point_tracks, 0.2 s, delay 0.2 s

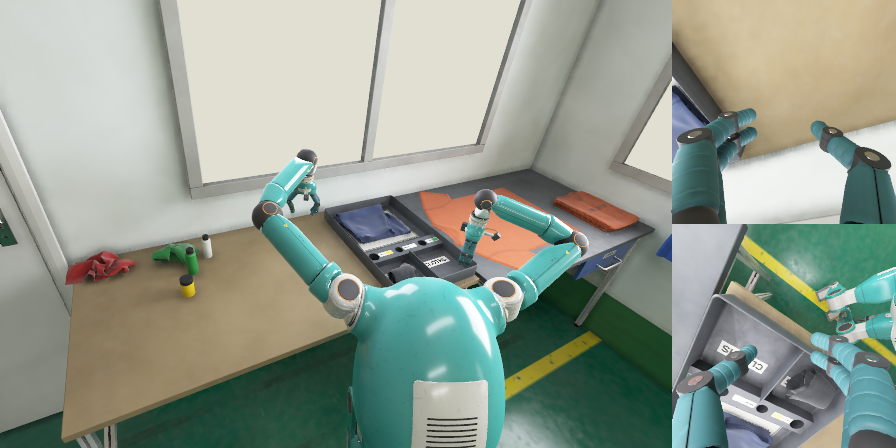R 470 117 1297, -9 83 55, -41 47 -78, 59, tips 0 -39 145, 12 37 147, -12 38 147. L -131 -56 1407, -13 74 66, -99 -3 -15, 60, tips 0 39 145, 12 -38 147, -12 -38 147. Base. Camera 1727, 8 -83 -55
0: (474.2, 228.0, 1.231)
1: (465.7, 249.5, 1.328)
2: (462.9, 261.3, 1.266)
3: (0.000, -0.039, 0.145)
4: (0.012, 0.037, 0.147)
5: (-0.012, 0.038, 0.147)
10: (303.8, 184.1, 1.329)
11: (291.5, 208.5, 1.401)
12: (311.8, 209.3, 1.413)
13: (0.000, 0.039, 0.145)
14: (0.012, -0.038, 0.147)
15: (-0.012, -0.038, 0.147)
base: (0.000, 0.000, 0.000)

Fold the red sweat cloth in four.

0: (474.2, 228.0, 1.231)
1: (465.7, 249.4, 1.328)
2: (462.9, 261.4, 1.266)
4: (0.012, 0.038, 0.147)
10: (303.7, 184.1, 1.329)
11: (291.5, 208.5, 1.401)
12: (311.7, 209.3, 1.413)
base: (-0.007, 0.030, 0.013)
